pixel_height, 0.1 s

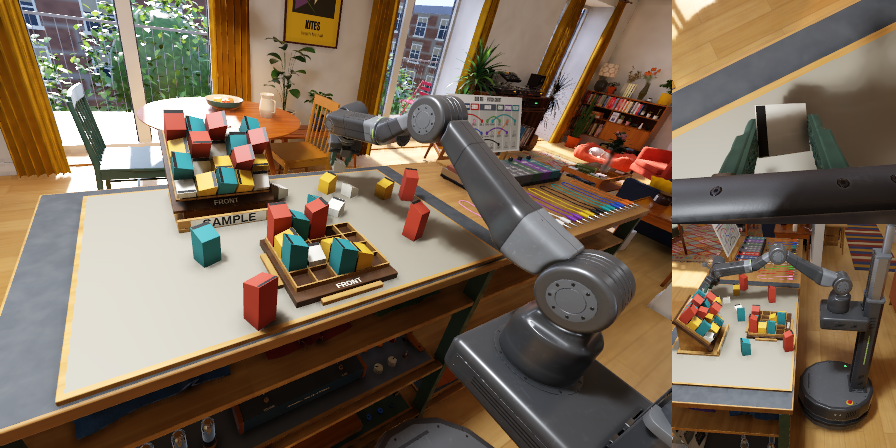R 73 427 1161, -7 88 46, 99 0 14, 43. Base. Camera 515, 7 51 85, 99 -14 0

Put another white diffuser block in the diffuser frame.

R342153130498508500490 B500500500
